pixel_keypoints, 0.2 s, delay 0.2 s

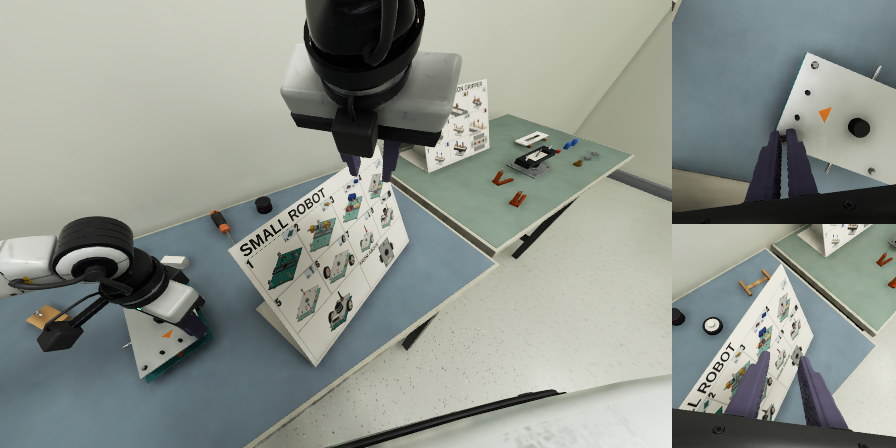R 51 -80 323, 18 18 97, 95 23 -22, 36. L -279 210 447, 0 70 72, -95 -22 22, 8. Base. Camera 1377, 0 -70 -72

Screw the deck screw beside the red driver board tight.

R530334500 L327615502358651505363660498 B500500500
